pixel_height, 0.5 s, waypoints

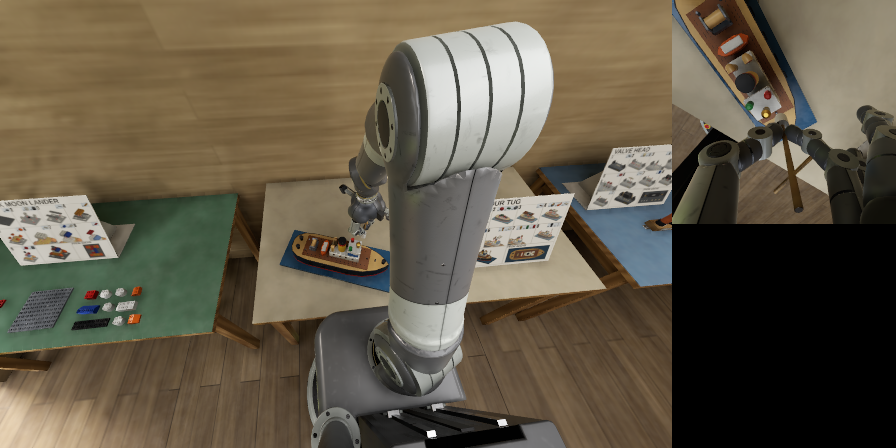R 97 678 458, 7 100 7, 72 -9 68, 0, tips 0 -13 175, 30 95 176, 0 11 178, -30 95 176. Base. Camera 926, 0 82 57, 100 0 0

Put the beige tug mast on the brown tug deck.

R377245181500539499499t500509496i500500500m500486494r500500500 B500500500
